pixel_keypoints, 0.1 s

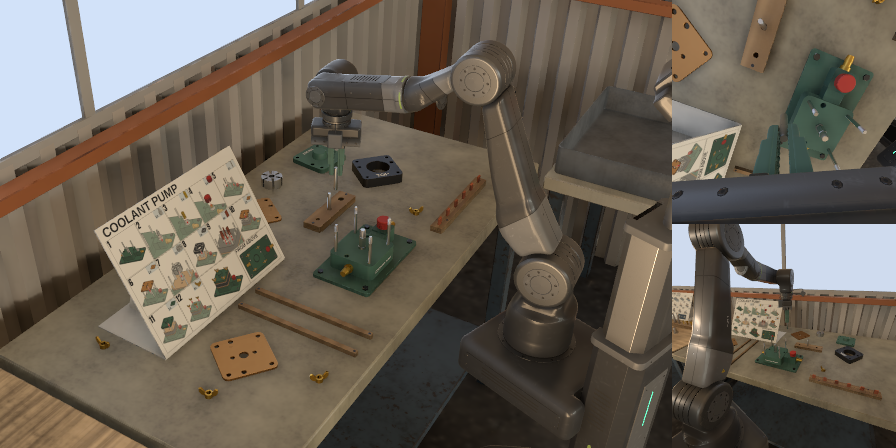R 0 -127 1920, -1 83 55, 100 6 -7, 8. Base. Camera 1169, 1 -83 -55

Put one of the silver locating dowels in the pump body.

R506345472500416472509416474 B500500500
